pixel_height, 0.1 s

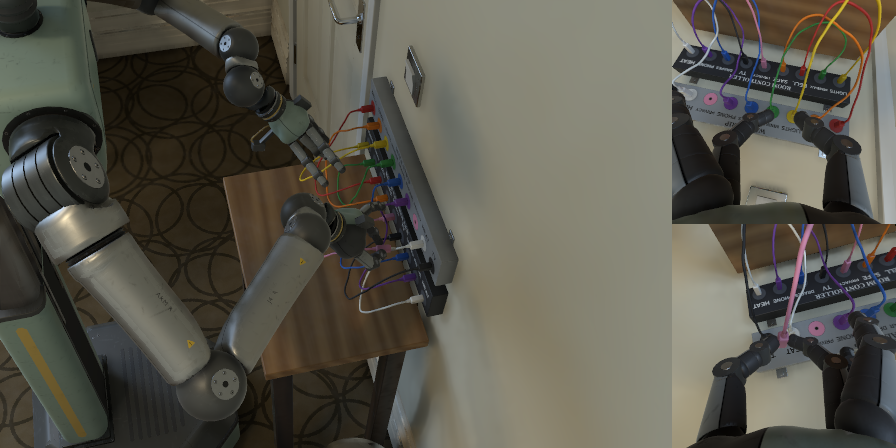R 130 1285 856, 61 75 25, -19 -17 97, 7, tips 0 -14 144, 23 77 145, 0 11 146, -23 77 146. L 27 1281 1100, 67 74 3, -22 16 96, 22, tips 0 21 145, 23 -103 129, 0 -19 147, -23 -103 129. Base. Camera 1551, 3 82 58, 100 -4 0

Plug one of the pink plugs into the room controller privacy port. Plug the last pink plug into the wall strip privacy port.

R379235268499485503493t500515493i500500500m500479489r500501499 L322134269503485498501t500501500i500500500m500499500r500500500 B500500500
